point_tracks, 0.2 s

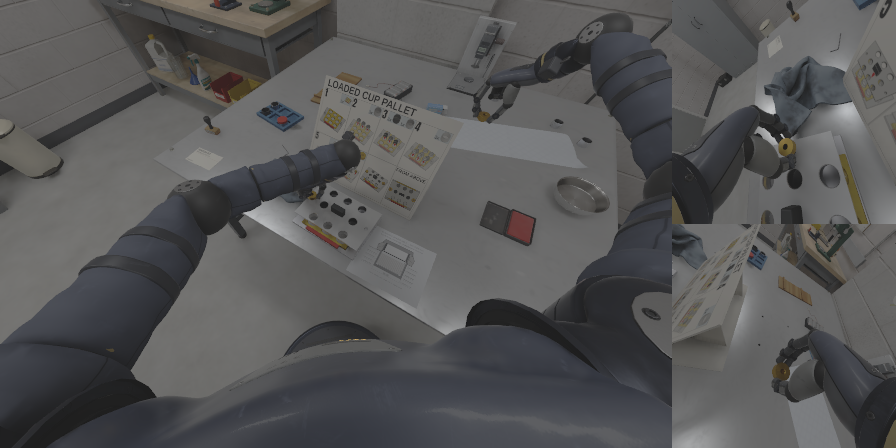R 408 -300 614, 0 51 86, -60 -69 41, 23, tips 15 28 124, 23 65 125, 7 67 125, -10 42 56, -22 41 51. L -74 -94 702, 0 51 86, 95 26 -16, 23, tips 15 -28 124, 24 -66 125, 6 -66 125, -10 -40 64, -21 -39 57. Base. Camera 1356, 0 -51 -86
0: (513.6, 64.6, 0.511)
1: (490.6, 117.5, 0.605)
2: (477.0, 109.9, 0.623)
3: (0.015, 0.028, 0.124)
4: (0.023, 0.065, 0.125)
5: (0.007, 0.067, 0.125)
6: (-0.010, 0.042, 0.056)
7: (-0.022, 0.041, 0.051)
10: (307.2, 164.9, 0.599)
11: (317.9, 194.7, 0.699)
12: (305.0, 191.5, 0.706)
13: (0.015, -0.028, 0.124)
14: (0.024, -0.066, 0.125)
15: (0.006, -0.066, 0.125)
16: (-0.010, -0.040, 0.064)
17: (-0.021, -0.039, 0.057)
base: (0.000, 0.000, 0.000)

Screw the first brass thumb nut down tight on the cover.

0: (513.6, 64.1, 0.510)
1: (488.1, 115.8, 0.607)
2: (479.2, 110.9, 0.619)
3: (0.016, 0.039, 0.122)
4: (0.023, 0.059, 0.124)
5: (0.006, 0.061, 0.123)
7: (-0.021, 0.041, 0.052)
10: (306.8, 164.6, 0.599)
11: (314.5, 194.9, 0.697)
12: (307.7, 190.7, 0.706)
13: (0.016, -0.044, 0.119)
14: (0.023, -0.058, 0.123)
15: (0.006, -0.057, 0.122)
16: (-0.010, -0.040, 0.061)
17: (-0.020, -0.039, 0.054)
